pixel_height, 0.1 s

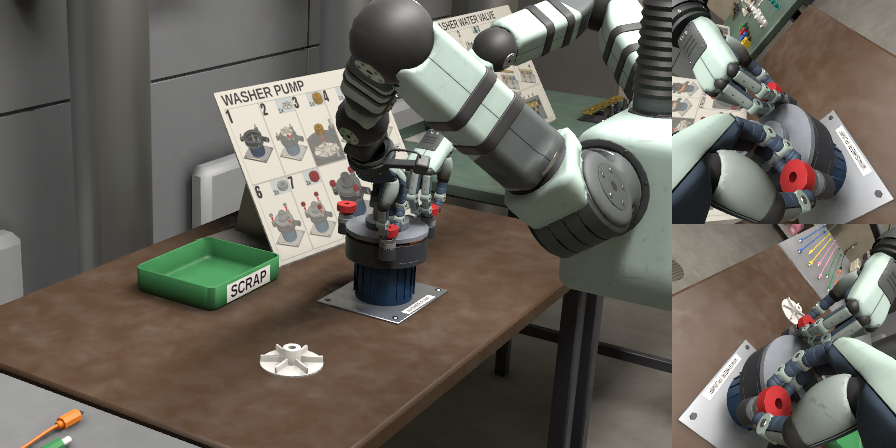R 160 508 1618, 2 100 0, -60 1 -80, 21, tips 13 21 104, 20 54 105, 5 56 105, -8 34 51. L 92 505 1515, 1 100 -1, -34 -1 -94, 22, tips 12 -21 104, 20 -56 105, 6 -56 105, -8 -34 51. Base. Camera 643, 1 32 95, 100 -3 0

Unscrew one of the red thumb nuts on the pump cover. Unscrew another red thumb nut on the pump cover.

R429208135499441500485t502515496i500496499m500494498r500500498 L388226138500442500485t503485496i499505499m500505498r500499498 B500500500
